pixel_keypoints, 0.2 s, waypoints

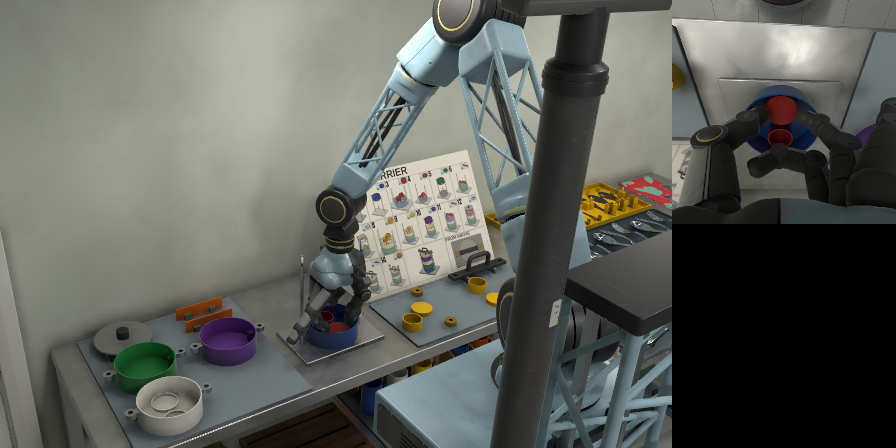R 1 205 1611, -4 90 44, -85 20 -48, 36, tips 0 -33 176, 30 123 158, 0 27 178, -30 -26 119. Base. Camera 972, 2 -89 -45

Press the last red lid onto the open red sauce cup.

R505558490512628489492637491t500500500i500500500m500500500r500500500 B500500500
